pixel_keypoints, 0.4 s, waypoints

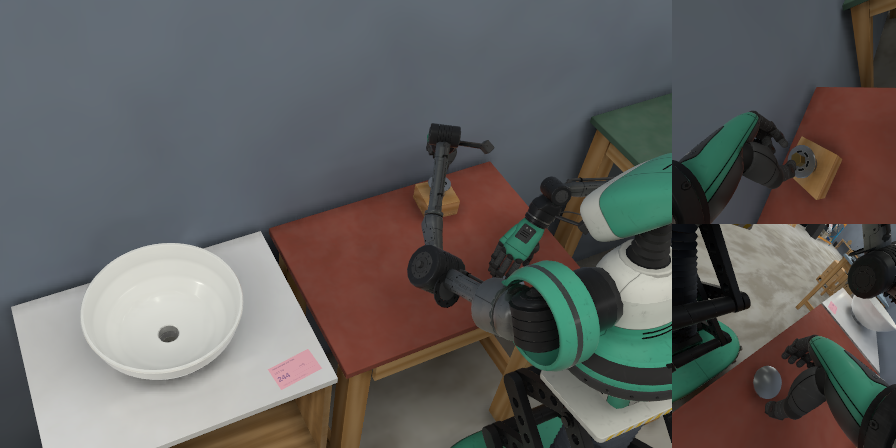R 431 115 1830, -4 67 74, -71 51 -49, 72, tips 15 3 124, 21 90 125, 4 90 125, -13 91 121, -27 92 108. L 275 -144 1946, -5 67 74, -23 72 -66, 12, tips 16 -28 123, 16 -66 124, 6 -44 72, -10 -40 65, -21 -39 59. Base. Camera 1470, 5 -67 -74

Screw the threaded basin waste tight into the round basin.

R688521500687556499667583501t500500500i500500500m500500500r500500500l500500500 L614363500604423498607407502t499508502i499493502m500500502r500500501l500500501
